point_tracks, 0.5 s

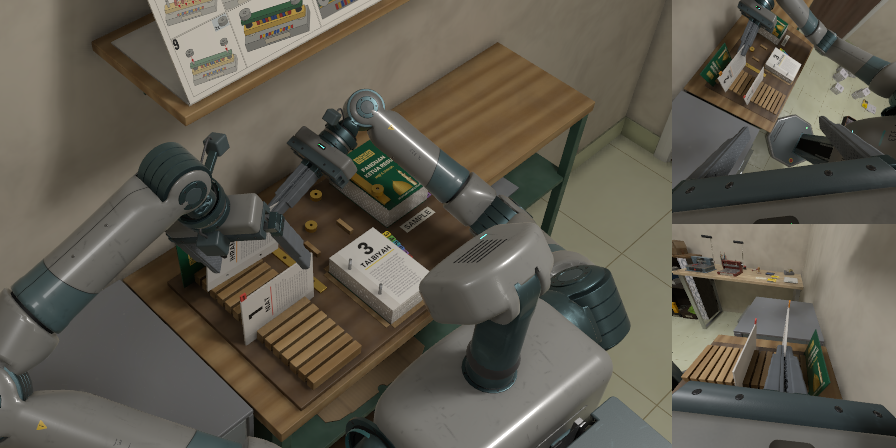R -118 -18 1811, -65 75 -12, -69 -53 49, 2. L -111 52 1421, 33 41 85, 94 -6 -33, 128. Base. Camera 1512, 5 -67 -74
0: (313.6, 164.3, 1.825)
1: (274.5, 216.3, 1.805)
2: (266.3, 209.8, 1.816)
10: (222.2, 225.0, 1.319)
11: (305.8, 257.3, 1.396)
12: (211.1, 261.9, 1.446)
base: (0.000, 0.000, 0.000)

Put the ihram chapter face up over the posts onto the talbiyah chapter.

0: (335.1, 140.9, 1.800)
1: (284.2, 175.1, 1.752)
2: (278.1, 170.6, 1.766)
10: (222.4, 224.9, 1.319)
11: (305.9, 257.3, 1.396)
12: (211.1, 261.9, 1.446)
